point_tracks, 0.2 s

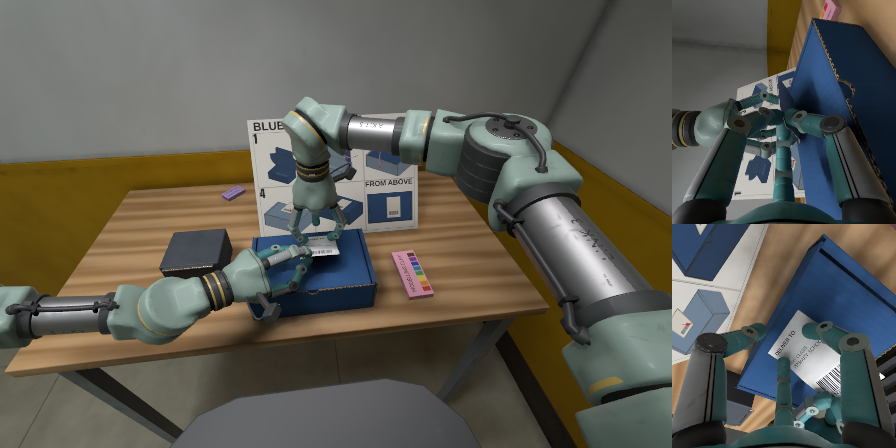R -41 15 635, 0 72 69, 13 69 -72, 48, tips 0 -32 147, 28 16 147, -28 16 147. L -59 61 550, 78 -27 56, 24 96 14, 0, tips 0 9 145, 6 -4 144, -6 -4 144. Base. Camera 1323, 0 -74 -67
0: (313.2, 185.5, 0.552)
1: (315.0, 219.4, 0.659)
2: (317.6, 241.1, 0.610)
3: (0.000, -0.032, 0.147)
4: (0.028, 0.016, 0.147)
5: (-0.028, 0.016, 0.147)
10: (243.1, 278.9, 0.484)
11: (305.1, 259.9, 0.552)
12: (302.4, 249.9, 0.549)
13: (0.000, 0.009, 0.145)
14: (0.006, -0.004, 0.144)
15: (-0.006, -0.004, 0.144)
base: (0.000, 0.000, 0.000)

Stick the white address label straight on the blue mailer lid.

0: (313.2, 190.2, 0.559)
1: (314.8, 222.9, 0.667)
2: (317.4, 244.8, 0.618)
4: (0.027, 0.016, 0.147)
10: (243.5, 277.6, 0.485)
11: (305.2, 258.8, 0.554)
12: (302.6, 248.9, 0.551)
13: (0.000, 0.003, 0.142)
14: (0.000, 0.001, 0.140)
15: (0.001, 0.000, 0.140)
